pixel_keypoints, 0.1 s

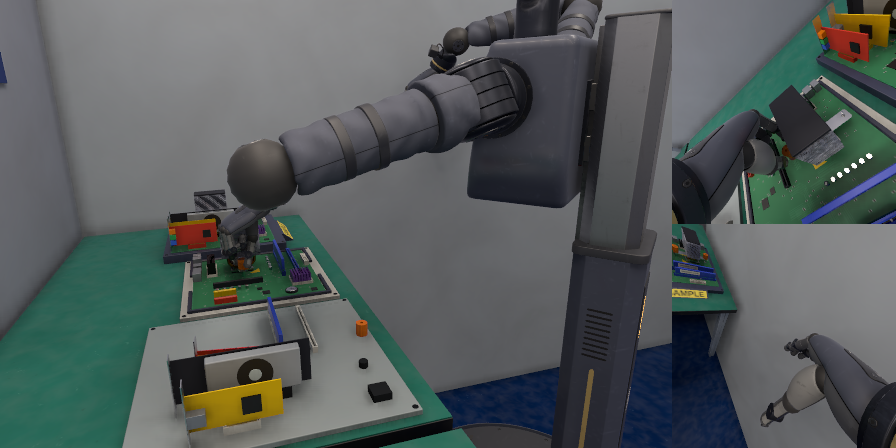R 242 -321 1382, 3 96 29, -80 -15 59, 96, tips 15 -12 123, 21 106 124, 4 106 125, -13 107 122, -28 104 102. L -197 76 982, 3 96 29, 98 -8 16, 0, tips 3 -37 124, 28 -59 127, 6 -45 70, -10 -41 63, -22 -41 56. Base. Camera 388, -3 -96 -29

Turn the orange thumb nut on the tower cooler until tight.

R581273500 L401470500413552501400553500t504506500i496495499m500500500r500500500l501500499 B500500500
